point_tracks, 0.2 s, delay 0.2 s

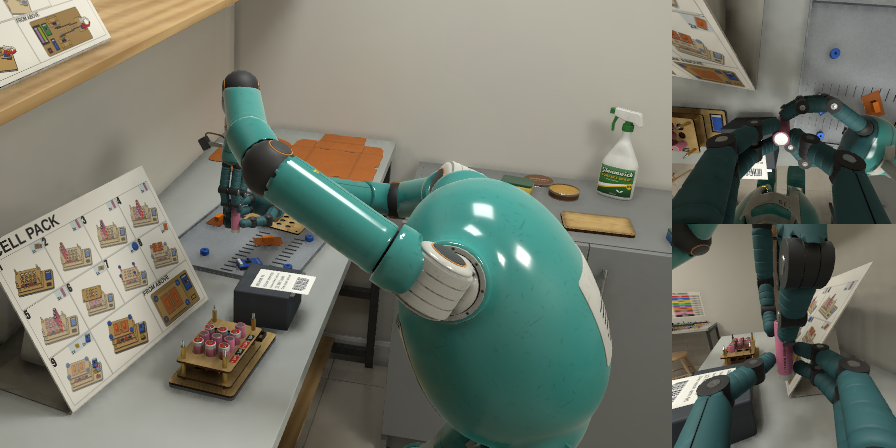R -202 -7 1712, -49 33 -81, -87 -26 42, 18, tips 0 -18 145, 12 18 146, -12 17 147. L -202 -43 1694, -8 94 34, 28 -31 91, 8, tips 0 13 145, 12 -12 146, -12 -12 146. Base. Camera 858, 6 -91 -41
0: (269.4, 201.9, 1.809)
1: (244.5, 222.1, 1.704)
2: (229.4, 217.4, 1.721)
3: (0.000, -0.018, 0.145)
4: (0.012, 0.018, 0.146)
5: (-0.012, 0.017, 0.147)
10: (237.8, 144.8, 1.653)
11: (238.2, 200.0, 1.707)
12: (232.8, 203.9, 1.681)
13: (0.000, 0.013, 0.145)
14: (0.012, -0.012, 0.146)
15: (-0.012, -0.012, 0.146)
base: (0.000, 0.000, 0.000)

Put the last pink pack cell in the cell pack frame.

0: (270.7, 201.1, 1.814)
1: (246.7, 221.4, 1.708)
2: (230.2, 216.3, 1.726)
3: (0.000, -0.020, 0.145)
5: (-0.012, 0.019, 0.147)
10: (236.2, 145.0, 1.648)
11: (235.9, 200.9, 1.698)
12: (232.1, 203.8, 1.680)
13: (0.000, 0.003, 0.141)
14: (0.012, -0.004, 0.143)
15: (-0.012, -0.004, 0.143)
